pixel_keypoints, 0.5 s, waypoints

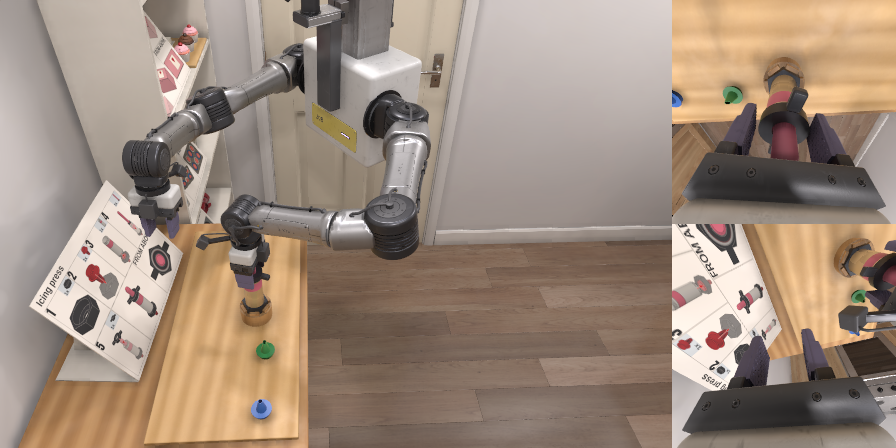R -385 10 1107, -2 82 57, 99 8 -7, 42. L -202 115 1187, -1 76 65, 21 -64 74, 63. Base. Camera 1031, 1 -76 -65

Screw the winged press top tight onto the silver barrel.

R316435500 L408507491416546492412583491 B500500500
